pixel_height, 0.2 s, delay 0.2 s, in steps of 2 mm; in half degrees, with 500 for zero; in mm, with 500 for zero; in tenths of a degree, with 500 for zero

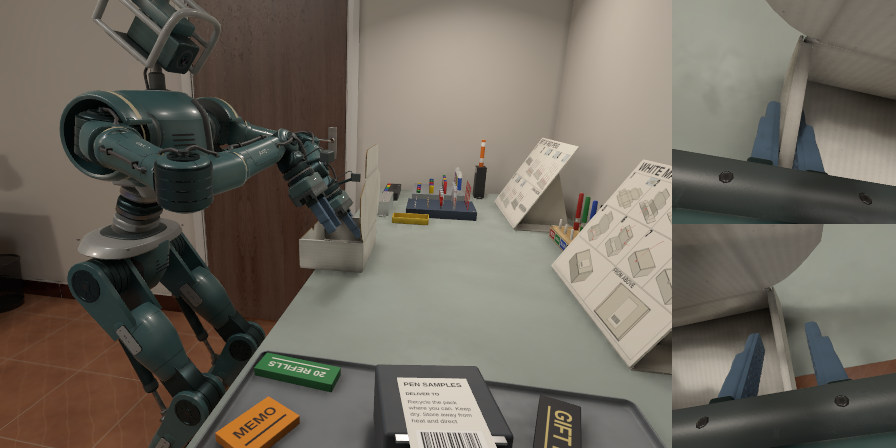R -6 251 901, 55 82 -13, -21 -1 -98, 39. L 66 336 1125, 58 80 -12, -23 1 -97, 9. Base. Camera 1165, 0 27 96, 100 -1 0

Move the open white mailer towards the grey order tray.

R311206484521499524522 L357224425500500500491 B500500500
